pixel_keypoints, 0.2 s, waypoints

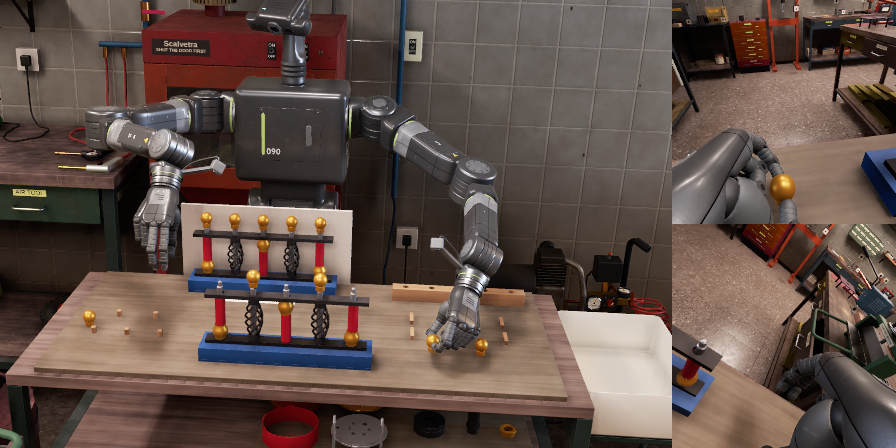R -339 66 1722, -3 95 30, -13 30 -95, 56, tips 15 11 125, 24 82 126, 6 82 126, -10 40 66, -22 39 59. L 187 245 1711, -57 80 16, -12 -27 95, 11, tips 18 -28 107, 18 -64 108, 6 -45 63, -10 -43 56, -22 -42 51. Base. Camera 1755, 3 -94 -35

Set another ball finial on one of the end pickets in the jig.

R328462500336539500324558500t500500500i500500500m500500500r500500499l501500500 L627618505590685502592692509t500497498i501507497m500500500r500500501l501500501 B500500500
